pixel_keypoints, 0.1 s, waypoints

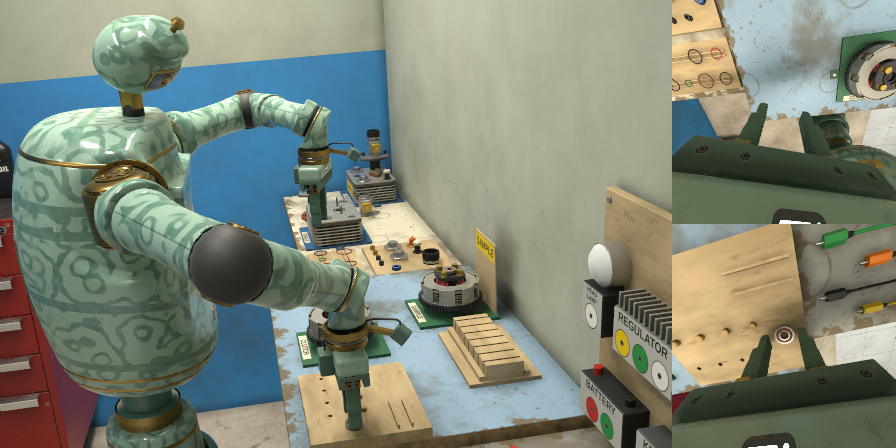R 26 295 1144, 8 95 30, 14 28 -95, 38. L -36 -17 1600, 7 95 31, -21 32 -93, 45. Base. Camera 1519, -7 -95 -31

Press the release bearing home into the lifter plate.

R510683502514771502518800502 L478407499 B500500500
